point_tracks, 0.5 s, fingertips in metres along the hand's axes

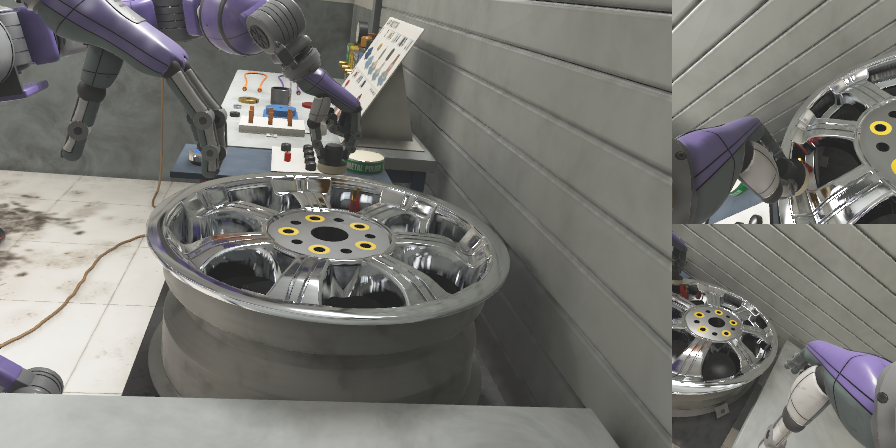R -168 -62 522, -10 92 37, 99 6 12, 96, tips 15 -12 123, 21 106 124, 4 106 125, -13 107 122. L -5 -121 1005, -9 92 37, -97 0 -24, 13, tips 15 -28 124, 15 -68 125, 7 -44 63, -10 -43 56. Base. Camera 1197, 10 -92 -37
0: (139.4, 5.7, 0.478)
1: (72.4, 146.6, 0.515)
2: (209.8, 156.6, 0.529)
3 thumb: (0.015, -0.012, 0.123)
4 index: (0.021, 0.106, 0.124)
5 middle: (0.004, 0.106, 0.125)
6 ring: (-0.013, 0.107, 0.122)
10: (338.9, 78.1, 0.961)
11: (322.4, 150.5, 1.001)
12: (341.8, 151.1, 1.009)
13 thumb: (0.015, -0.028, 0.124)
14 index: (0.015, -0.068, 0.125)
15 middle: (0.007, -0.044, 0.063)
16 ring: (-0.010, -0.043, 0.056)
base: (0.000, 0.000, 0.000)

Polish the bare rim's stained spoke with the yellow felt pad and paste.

0: (139.1, 6.1, 0.478)
1: (72.1, 146.9, 0.515)
2: (209.6, 156.9, 0.529)
10: (308.2, 88.7, 0.851)
11: (295.2, 169.7, 0.893)
12: (308.5, 169.7, 0.899)
13 thumb: (0.017, -0.042, 0.120)
14 index: (0.017, -0.054, 0.121)
16 ring: (-0.010, -0.042, 0.057)
